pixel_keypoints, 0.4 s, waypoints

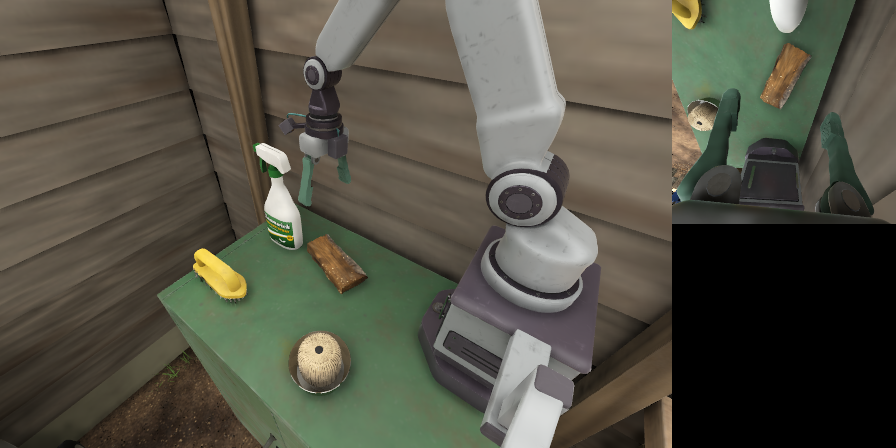R -21 -76 605, 0 76 65, 70 -46 55, 100. Camera 556, 0 -76 -65

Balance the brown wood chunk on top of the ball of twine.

R497474671477548669519519633
